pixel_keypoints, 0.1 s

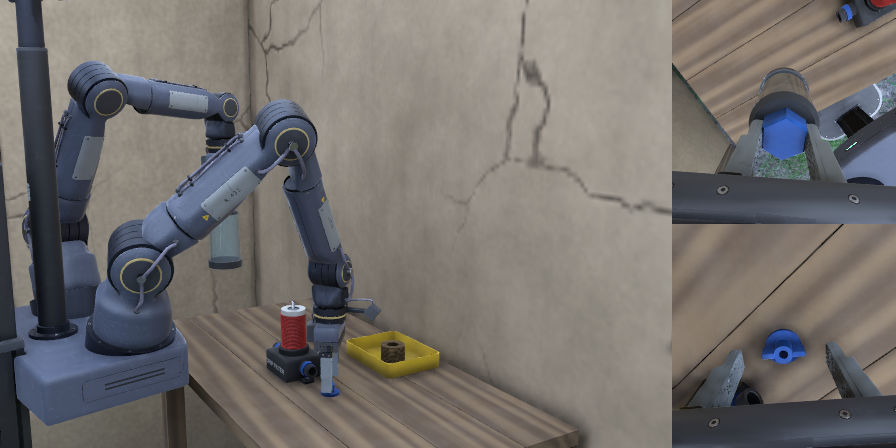R -12 308 1442, 0 98 17, -15 17 -97, 76. L -266 -48 1695, 1 99 17, -8 17 -98, 37. Base. Camera 589, -1 -98 -18

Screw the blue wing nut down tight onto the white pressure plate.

R493653502497724502489752502 L385392500385470503390466497 B500500500
